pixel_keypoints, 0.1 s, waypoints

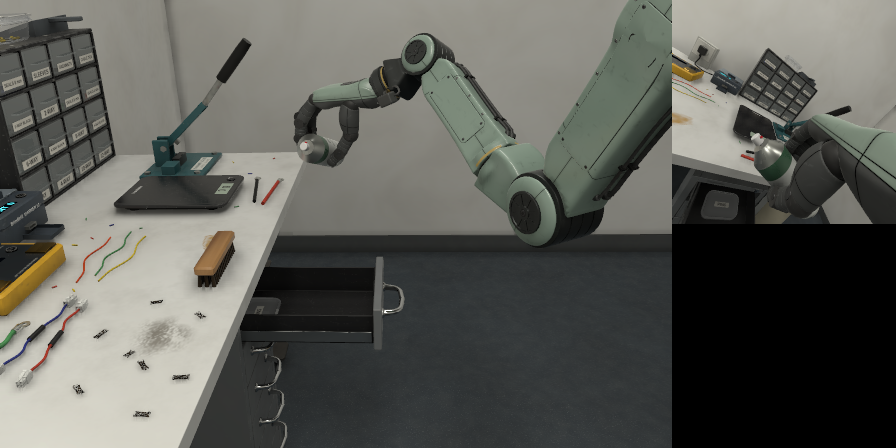R -31 -137 1158, -30 80 51, -84 -48 25, 44, tips 20 26 148, 27 88 150, 5 90 149, -16 87 145. Camera 709, -4 -92 -40

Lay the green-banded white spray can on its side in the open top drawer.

R505303508505394520480382512t500528492i500483496m500493498r500496499
